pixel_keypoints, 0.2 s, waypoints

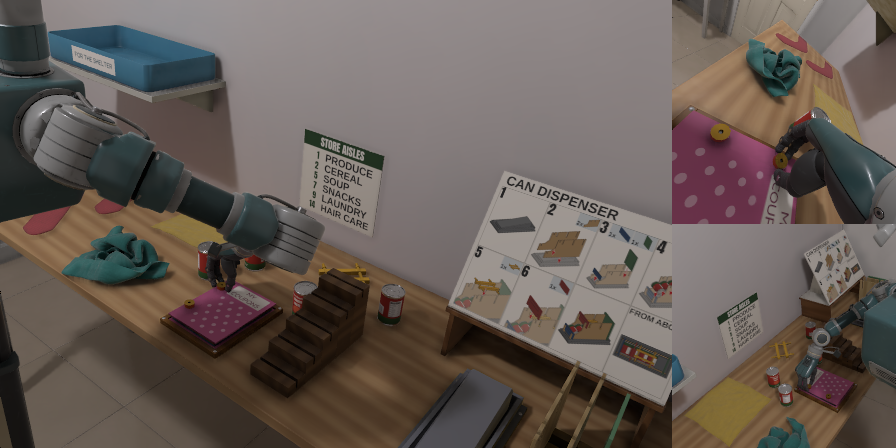R -273 145 1407, -10 88 47, -72 -39 58, 21, tips 12 30 124, 25 67 125, 5 65 125, -10 43 56, -22 42 51. Base. Camera 861, 10 -88 -47

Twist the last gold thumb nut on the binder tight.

R387524500395597495379580505t504486500i499507500m501514499r500497505l501497504 B500500500
